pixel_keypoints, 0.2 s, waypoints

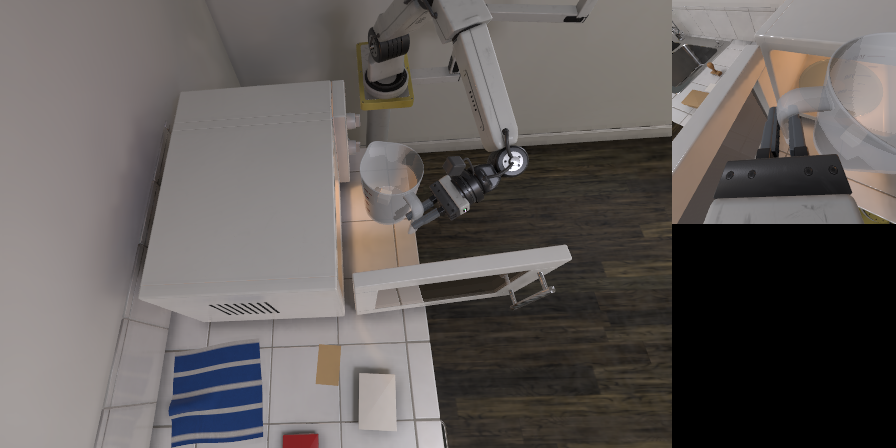R 149 -9 650, -82 54 18, -44 -81 39, 10. Camera 898, -7 -41 -91

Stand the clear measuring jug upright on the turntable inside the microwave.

R626460573578518571572506564
